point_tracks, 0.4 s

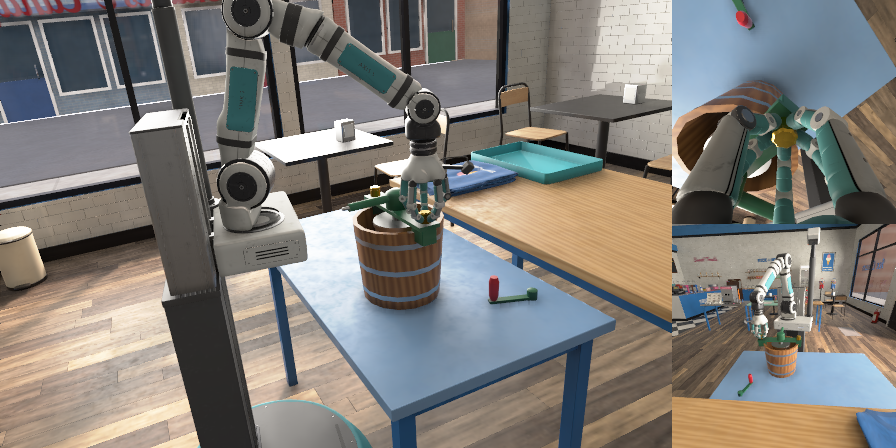R 210 -22 1151, 9 92 38, -98 16 -15, 22, tips 0 -19 146, 18 -6 145, 11 16 145, -11 15 146, -17 -6 144. Base. Camera 1412, -10 -92 -37
0: (422.8, 164.2, 1.106)
1: (432.5, 212.2, 1.154)
2: (415.6, 215.0, 1.148)
3: (0.000, -0.019, 0.146)
4: (0.018, -0.006, 0.145)
5: (0.011, 0.016, 0.145)
6: (-0.011, 0.015, 0.146)
7: (-0.017, -0.006, 0.144)
base: (0.000, 0.000, 0.000)

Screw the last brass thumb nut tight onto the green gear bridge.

0: (422.9, 162.9, 1.105)
1: (432.8, 210.9, 1.153)
2: (415.5, 214.0, 1.146)
3: (0.000, -0.020, 0.146)
4: (0.019, -0.006, 0.145)
5: (0.011, 0.017, 0.145)
6: (-0.011, 0.016, 0.146)
7: (-0.018, -0.006, 0.144)
